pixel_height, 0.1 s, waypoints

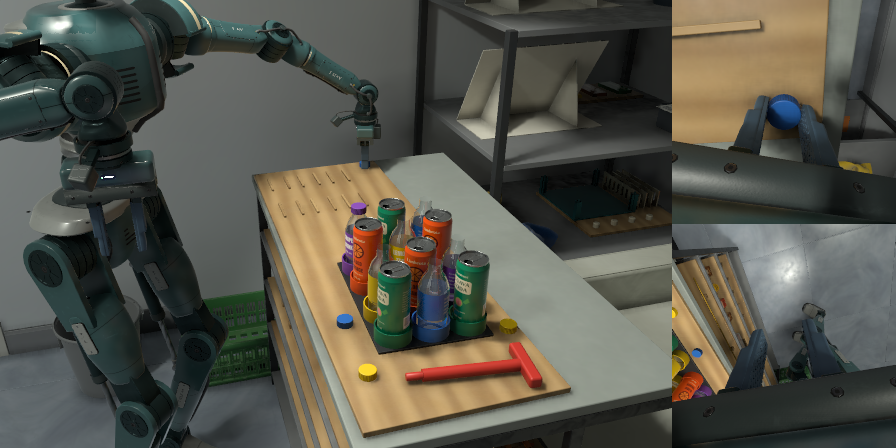R -293 430 779, 0 100 0, -97 0 -23, 36. L 71 738 1799, 0 100 -1, 3 1 100, 31. Base. Camera 763, -1 46 89, 100 2 0

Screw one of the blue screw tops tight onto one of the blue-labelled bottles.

R123241333499500500500 L364161025500500500494 B500500500
